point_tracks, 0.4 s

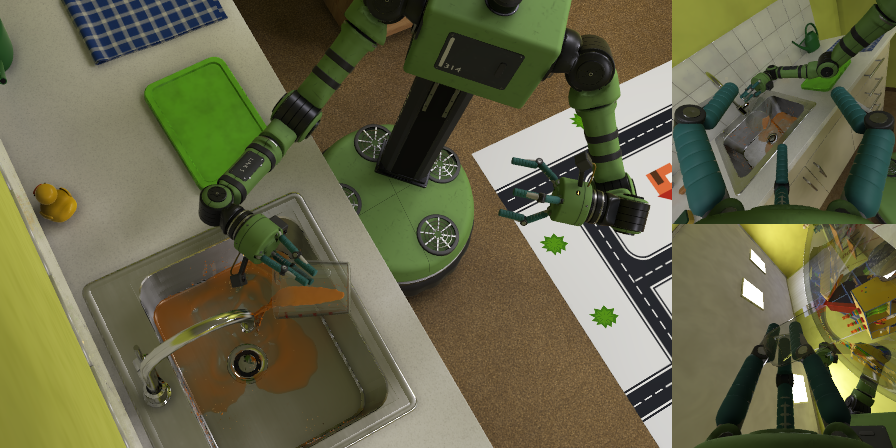R -54 97 1487, 77 58 -27, 5 37 93, 16. L 317 -66 1492, -98 -21 1, 20 -91 36, 102. Camera 2550, 14 -36 -92
0: (257.1, 237.5, 1.519)
1: (304.8, 272.6, 1.470)
2: (306.3, 278.5, 1.503)
10: (570.3, 200.9, 1.490)
11: (510.8, 158.0, 1.514)
12: (502.3, 217.0, 1.470)

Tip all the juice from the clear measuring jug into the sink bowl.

0: (243.2, 237.7, 1.526)
1: (286.9, 272.5, 1.469)
2: (289.9, 275.8, 1.487)
10: (570.4, 200.8, 1.490)
11: (510.9, 157.9, 1.514)
12: (502.4, 216.9, 1.470)
